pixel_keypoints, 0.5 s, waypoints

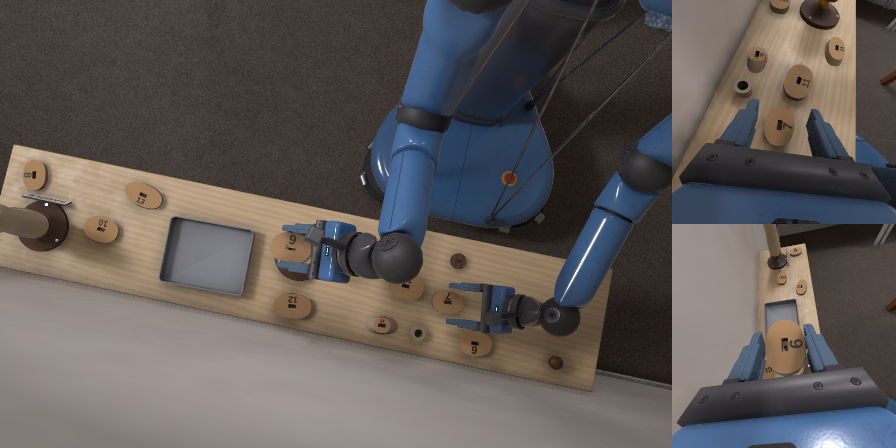R -79 40 1048, -76 -5 65, 14 -99 9, 52. L 254 171 1307, -76 -2 65, 10 -99 8, 65. Base. Camera 1389, 0 -9 -100

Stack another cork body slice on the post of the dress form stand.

R504543519449557518454512517 L670627500619588500616647500 B500500500
